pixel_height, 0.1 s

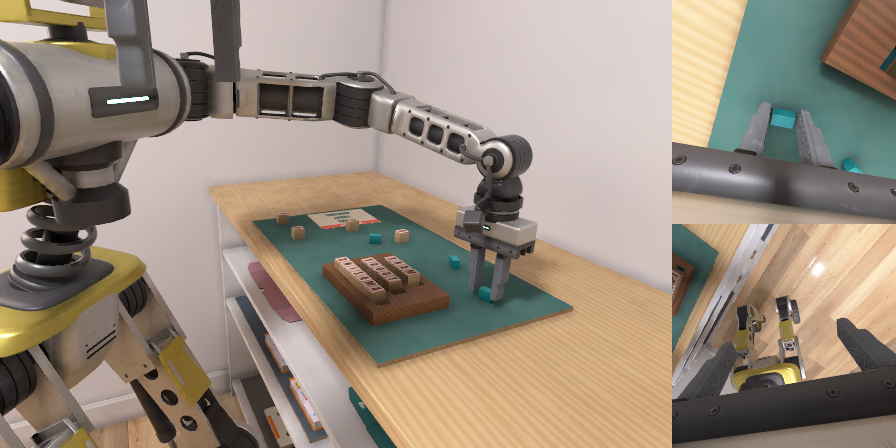R -110 4 360, 0 100 0, -26 0 -97, 110. L 245 332 645, 1 100 0, -60 0 80, 30. Base. Camera 365, 1 33 94, 100 -2 0

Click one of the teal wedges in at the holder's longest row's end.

R188067361 L485287034500500500470
